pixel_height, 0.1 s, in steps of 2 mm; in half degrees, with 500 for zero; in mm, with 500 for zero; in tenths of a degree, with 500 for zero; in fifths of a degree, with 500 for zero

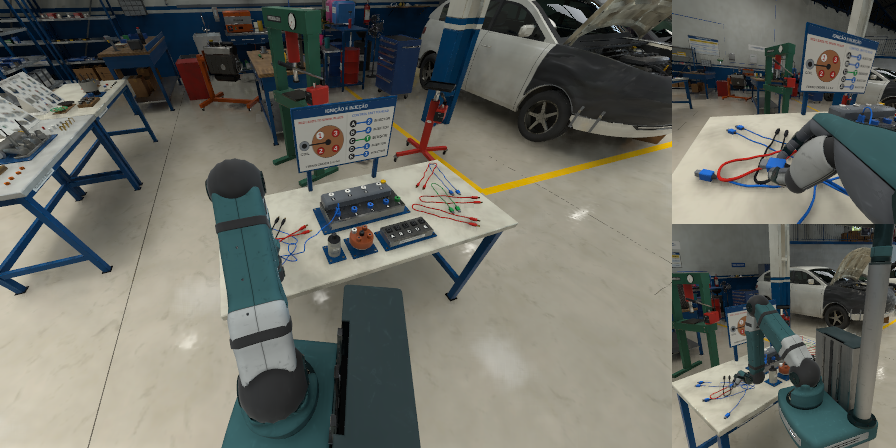R -282 730 584, -55 74 37, 32 -22 92, 5, tips 16 33 124, 16 60 125, 6 45 63. Base. Head -85 45. Camera 1628, 0 71 71, 100 0 0

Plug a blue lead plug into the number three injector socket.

R278243456504503480495t502525490i505476489m500500500 B500500500 E499500
